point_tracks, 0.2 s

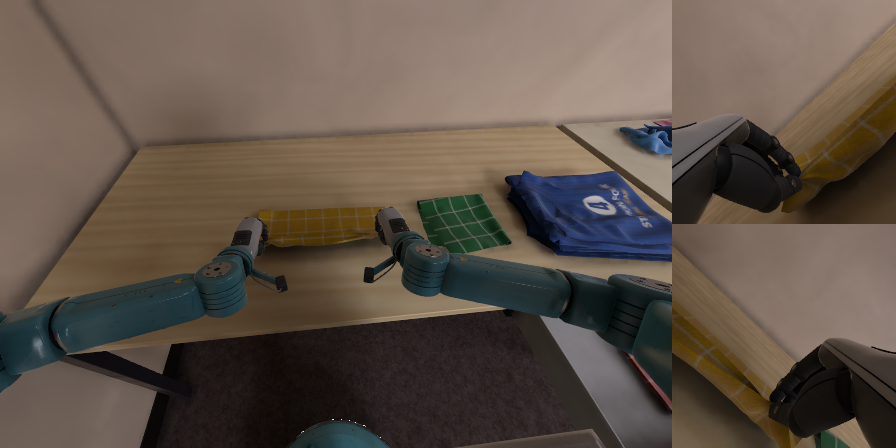R 111 21 631, -5 24 97, -9 -97 24, 0, tips 14 43 122, 20 57 126, 5 55 125. L -180 43 611, -4 24 97, 8 97 -23, 0, tips 19 -44 122, 24 -57 125, 5 -50 123. Base. Head -6 49. Camera 1330, 0 -66 -75
0: (392.9, 218.8, 0.515)
1: (380.5, 235.2, 0.629)
2: (379.4, 227.4, 0.634)
3: (0.014, 0.043, 0.122)
4: (0.020, 0.057, 0.126)
5: (0.005, 0.055, 0.125)
10: (245.1, 230.6, 0.495)
11: (260.1, 245.1, 0.609)
12: (259.9, 236.9, 0.613)
13: (0.019, -0.044, 0.122)
14: (0.024, -0.057, 0.125)
15: (0.005, -0.050, 0.123)
base: (0.000, 0.000, 0.000)
head: (-0.100, 0.849)

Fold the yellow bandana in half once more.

0: (393.8, 230.7, 0.515)
1: (381.2, 244.6, 0.630)
2: (380.2, 236.6, 0.634)
3: (0.018, 0.064, 0.113)
4: (0.020, 0.039, 0.117)
5: (0.005, 0.048, 0.121)
10: (245.7, 241.9, 0.495)
11: (260.5, 254.2, 0.609)
12: (260.4, 246.0, 0.614)
13: (0.018, -0.063, 0.112)
14: (0.020, -0.040, 0.118)
15: (0.004, -0.048, 0.121)
